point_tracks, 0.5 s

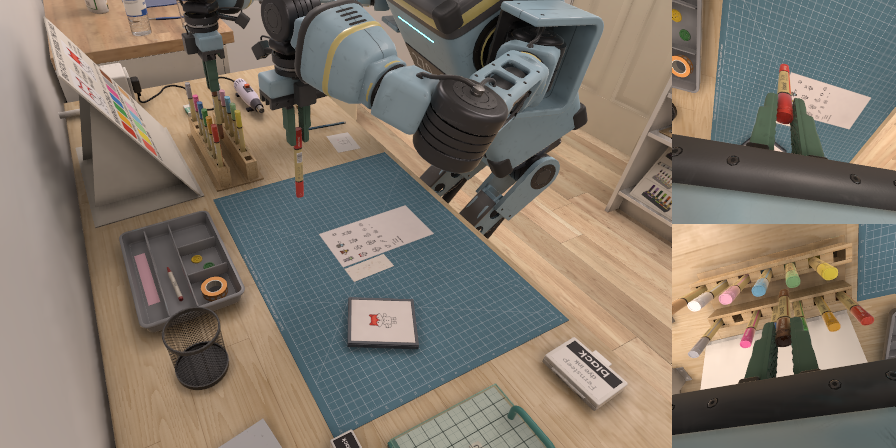R -278 -317 1053, -1 76 65, 46 58 -67, 15. L -69 -158 836, -1 76 65, 85 -34 41, 15. Base. Camera 652, 1 -76 -65
0: (202.5, 27.9, 0.975)
1: (209.7, 79.7, 1.065)
2: (213.9, 85.6, 1.041)
10: (293.5, 69.8, 0.758)
11: (305.2, 132.4, 0.843)
12: (288.0, 137.4, 0.829)
base: (0.000, 0.000, 0.000)

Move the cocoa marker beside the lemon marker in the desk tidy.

0: (226.6, 42.4, 0.921)
1: (233.0, 97.1, 1.006)
2: (235.9, 100.9, 0.992)
10: (293.5, 69.6, 0.758)
11: (301.6, 133.3, 0.840)
12: (291.6, 136.2, 0.832)
